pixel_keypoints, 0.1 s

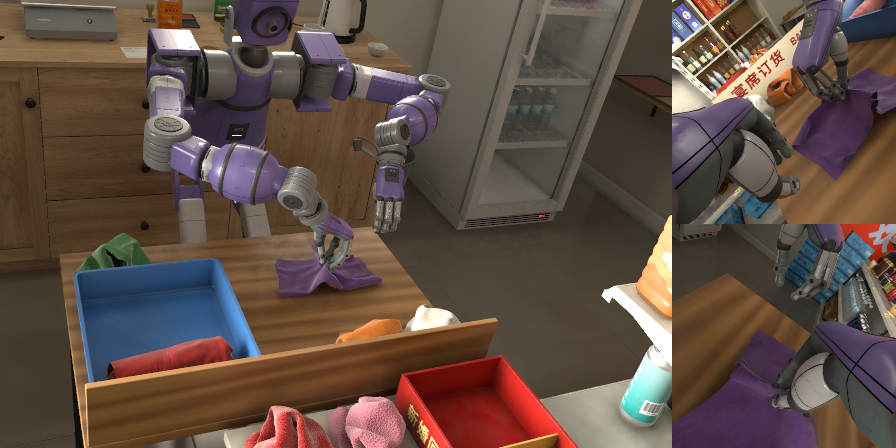R -19 78 1551, -16 84 52, 91 -8 40, 0, tips 14 36 126, 20 50 126, 4 50 127, -13 47 122. L 100 2 1637, -15 92 36, -7 -38 92, 22, tips 15 -28 124, 21 -66 125, 4 -65 126, -13 -65 121. Base. Camera 927, 16 -84 -52

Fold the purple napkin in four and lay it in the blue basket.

R500475496486545495497543497t503524491i499488496m500491496r500500500 L550428500t500500500i500500500 B500500500
